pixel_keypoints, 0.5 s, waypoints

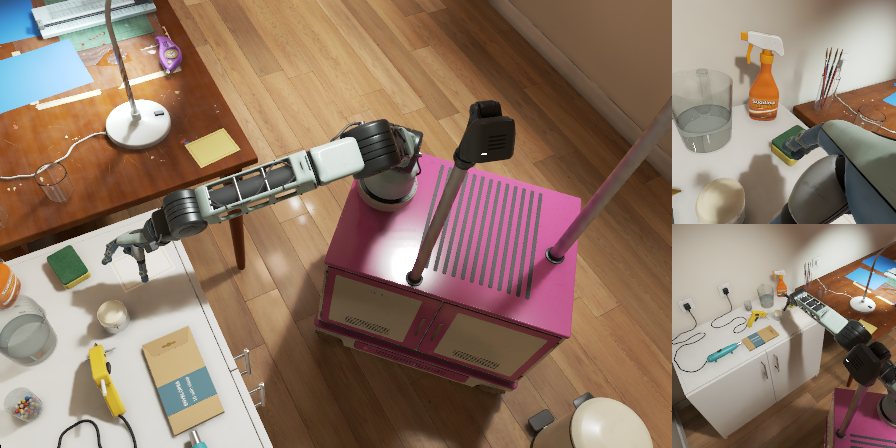R -467 99 1267, -30 85 43, -90 -40 18, 81, tips 13 -11 103, 20 89 104, 5 90 105, -8 33 56, -18 33 50. Camera 1296, 8 -54 -84

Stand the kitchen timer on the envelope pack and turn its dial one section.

R296508509307589508270561508t500500500i500500500m500500500r500500500l500500500
